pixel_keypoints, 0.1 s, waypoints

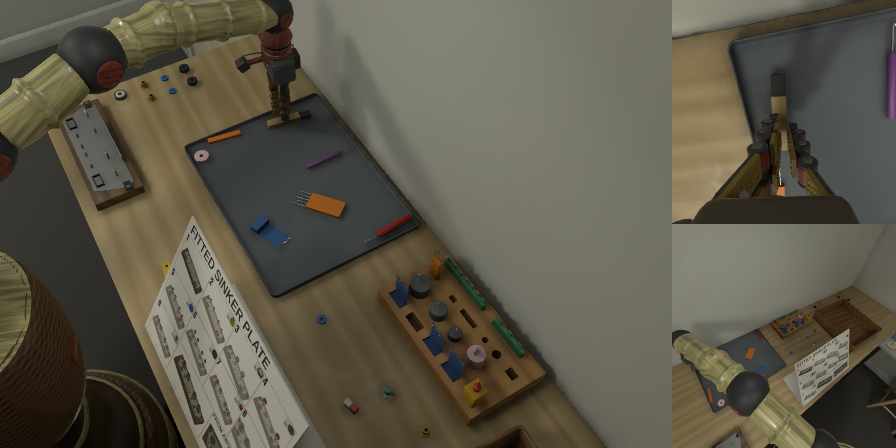R -125 -268 1605, 1 59 81, 37 75 -55, 7. Base. Camera 1196, -1 -58 -81

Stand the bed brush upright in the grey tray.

R445265500445314504451335496 B500501500
